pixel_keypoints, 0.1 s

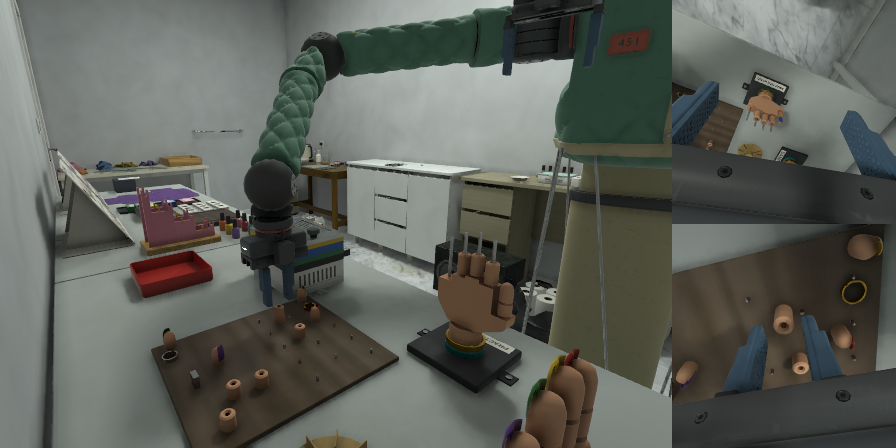R -108 134 662, 2 96 27, 79 -18 58, 32. L 353 -270 598, 2 96 27, 75 16 -64, 110. Base. Camera 1167, -2 -96 -27

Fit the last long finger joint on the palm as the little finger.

R438516500 L717143500753252500667267500 B500500500
